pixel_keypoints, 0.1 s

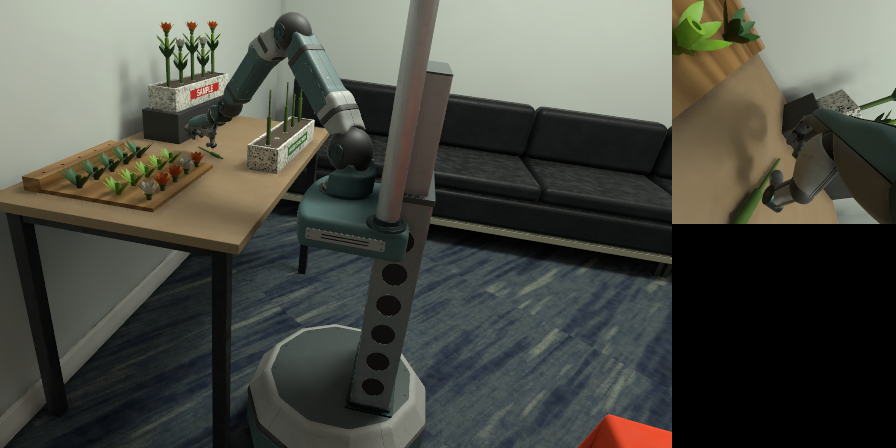R -469 -280 1610, -16 63 76, -88 -44 19, 29, tips 16 17 107, 16 77 108, 7 44 74. Base. Camera 1281, 11 -90 -43

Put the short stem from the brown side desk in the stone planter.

R367334503372383497362373500t499500501i500500500m500500500
